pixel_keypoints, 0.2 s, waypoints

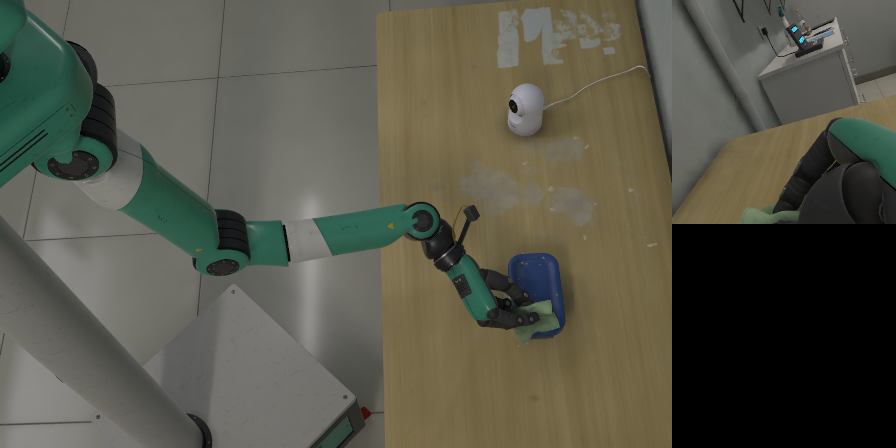R 362 162 1674, 88 28 38, -7 88 -47, 0, tips 23 50 151, 26 72 154, 9 56 78. Camera 2396, -13 -48 -87

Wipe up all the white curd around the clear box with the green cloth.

R638597502t502522491i503477490m500500501
